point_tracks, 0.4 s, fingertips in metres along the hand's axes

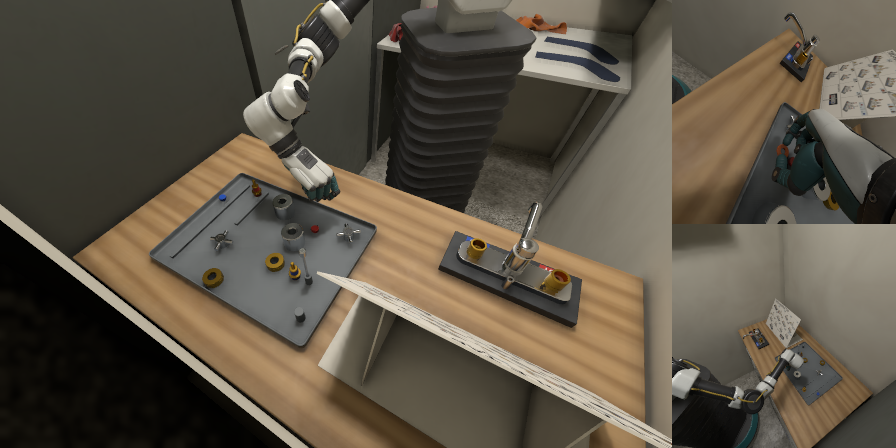R -39 -65 746, 4 64 76, 85 38 -36, 7, tips 18 30 107, 18 61 109, 7 44 65, -10 41 58, -22 41 53. Base. Camera 589, -4 -65 -76
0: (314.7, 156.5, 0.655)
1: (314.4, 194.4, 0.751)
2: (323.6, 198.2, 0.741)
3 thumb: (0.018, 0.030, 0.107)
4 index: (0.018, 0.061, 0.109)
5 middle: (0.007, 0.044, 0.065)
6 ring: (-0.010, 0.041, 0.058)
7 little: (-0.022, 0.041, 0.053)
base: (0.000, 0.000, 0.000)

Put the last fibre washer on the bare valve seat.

0: (354.1, 156.7, 0.607)
1: (350.3, 197.5, 0.703)
2: (357.4, 201.0, 0.695)
3 thumb: (0.017, 0.034, 0.105)
4 index: (0.019, 0.055, 0.106)
5 middle: (0.007, 0.045, 0.064)
7 little: (-0.022, 0.042, 0.052)
base: (0.000, 0.000, 0.001)
